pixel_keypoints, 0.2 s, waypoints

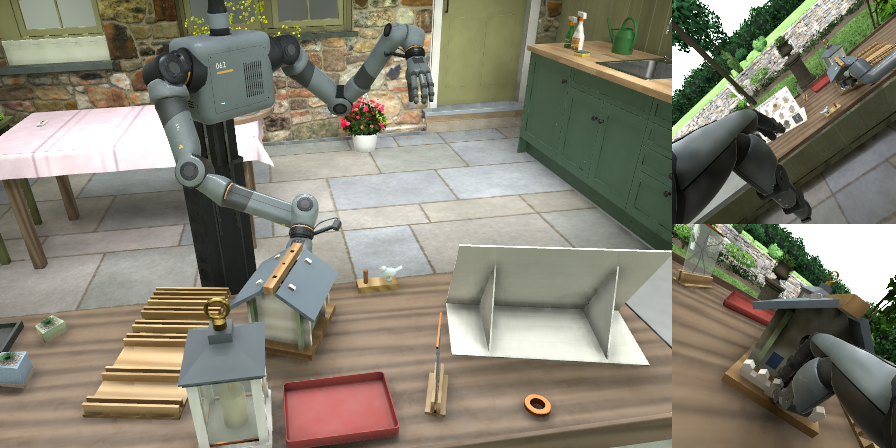R -82 172 1317, 6 98 18, -25 19 -95, 4, tips 17 32 123, 24 52 125, 6 52 124, -14 43 56. L 256 -403 1659, 6 96 27, -10 -26 96, 96, tips 17 13 122, 29 -106 123, 6 -107 125, -18 -107 121. Base. Camera 1640, -3 -88 -47

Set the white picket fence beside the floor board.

R466535501469602498467604503t502516494i499489495m500496498r500500500 L577254500t500500500 B500500500
